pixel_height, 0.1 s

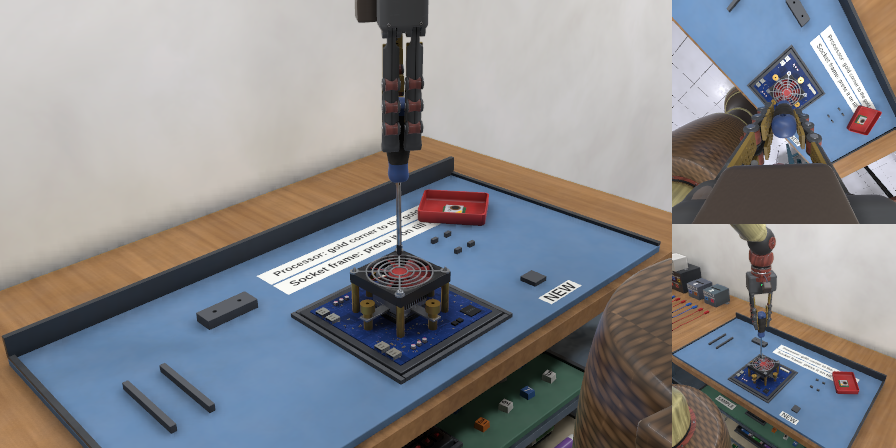R 60 316 908, -1 100 0, -8 0 100, 31. Camera 596, -2 43 90, 100 4 0

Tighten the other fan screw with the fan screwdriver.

R397121280501446500491
